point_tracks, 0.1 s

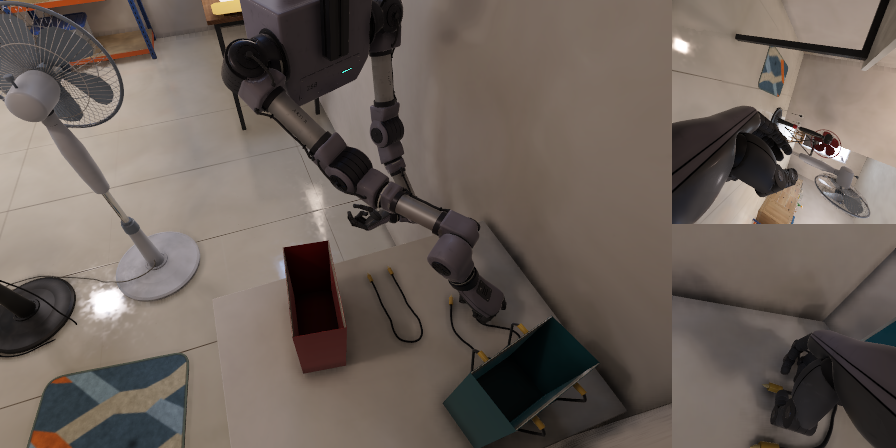R 354 208 903, 7 59 81, 89 33 -32, 11, tips 16 28 108, 23 65 109, 5 44 74, -11 40 66, -27 38 60. L 64 -49 1321, -84 -50 -20, 53 -82 -22, 19, tips 15 -30 124, 22 -64 125, 5 -64 125, -11 -40 66, -27 -38 60. Base. Camera 1615, -2 -62 -78
0: (490.2, 284.7, 0.806)
1: (470.4, 303.8, 0.907)
2: (483.1, 308.8, 0.898)
3: (0.016, 0.028, 0.108)
4: (0.023, 0.065, 0.109)
5: (0.005, 0.044, 0.074)
6: (-0.011, 0.040, 0.066)
7: (-0.027, 0.038, 0.060)
10: (379.5, 226.0, 1.345)
11: (355.6, 205.2, 1.317)
12: (349.7, 214.1, 1.325)
13: (0.015, -0.030, 0.124)
14: (0.022, -0.064, 0.125)
15: (0.005, -0.064, 0.125)
16: (-0.011, -0.040, 0.066)
17: (-0.027, -0.038, 0.060)
base: (0.000, 0.000, 0.000)

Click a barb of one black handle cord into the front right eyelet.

0: (489.2, 286.0, 0.809)
1: (469.8, 305.0, 0.911)
2: (482.3, 310.0, 0.901)
4: (0.022, 0.065, 0.109)
5: (0.005, 0.044, 0.075)
6: (-0.011, 0.040, 0.067)
10: (379.5, 226.0, 1.345)
11: (355.6, 205.3, 1.316)
12: (349.7, 214.2, 1.325)
